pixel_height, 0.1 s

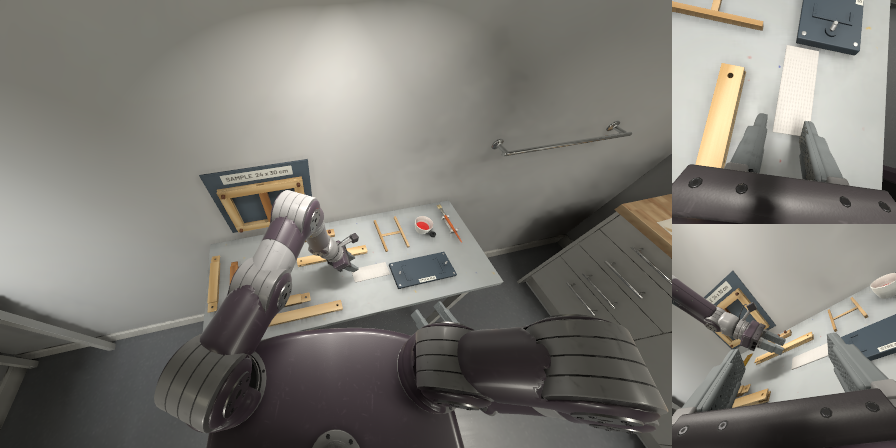R 267 732 226, -43 7 90, 84 41 36, 94. L 62 861 448, 52 85 13, 23 0 -97, 38. Base. Camera 938, 0 80 60, 100 0 0

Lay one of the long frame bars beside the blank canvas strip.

R427310206500500500500 L347252086500500500508 B500500500
